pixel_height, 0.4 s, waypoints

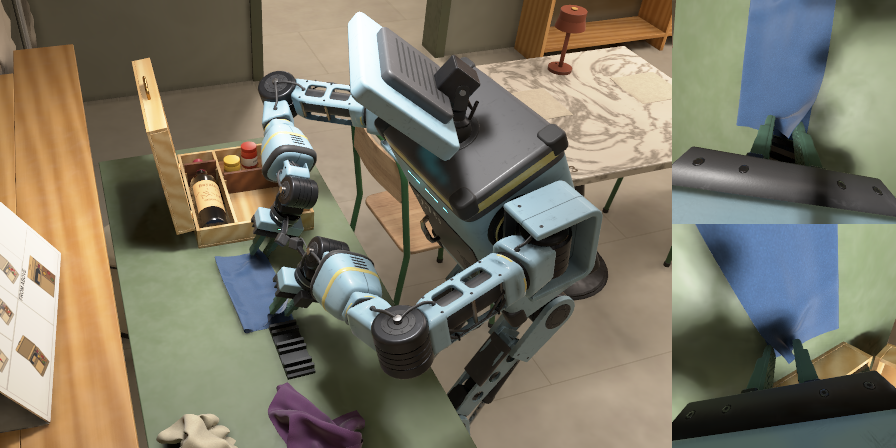R -143 1167 1357, -44 89 6, -87 -41 -27, 25. L -81 1163 1156, -47 87 12, 86 43 27, 26. Base. Camera 1192, 2 62 78, 100 -3 0

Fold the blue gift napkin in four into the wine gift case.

R266246036502497499507 L287303038501498500505 B500500500
